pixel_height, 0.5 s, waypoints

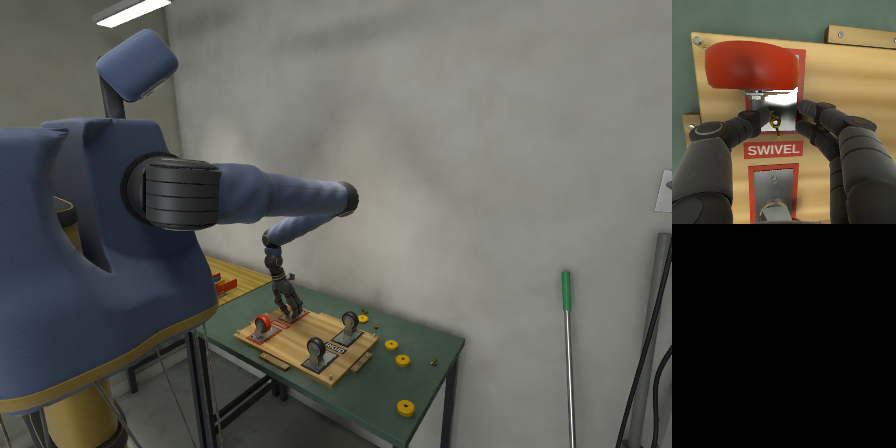R -209 769 1360, 22 97 10, 79 -12 -60, 33, tips 0 -29 177, 15 27 178, -15 27 178. Base. Camera 826, 0 26 97, 100 1 0

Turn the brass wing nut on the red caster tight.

R293316056500499500501t500500500i500500500m500500500 B500500500
